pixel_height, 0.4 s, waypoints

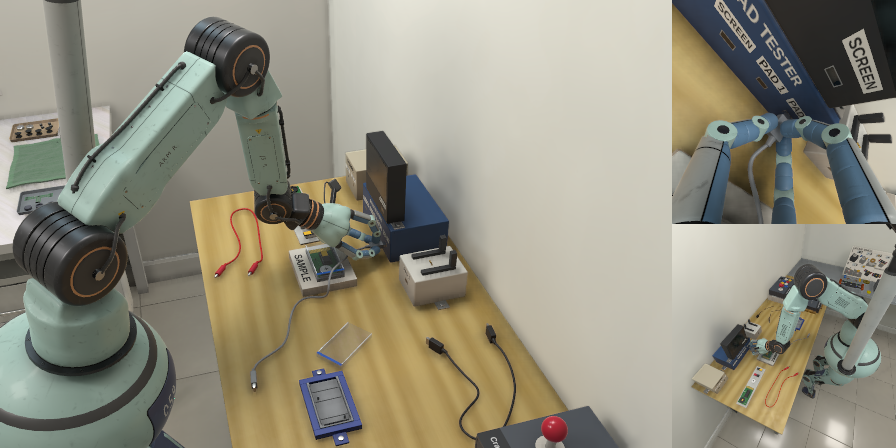R 59 876 1174, 80 57 19, 46 -35 -82, 8, tips 0 -16 146, 4 2 141, -14 8 147. Base. Camera 920, -1 58 82, 100 3 0

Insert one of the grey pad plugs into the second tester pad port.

R374241043500500500492t501511495i498499499m512486491 B500500500
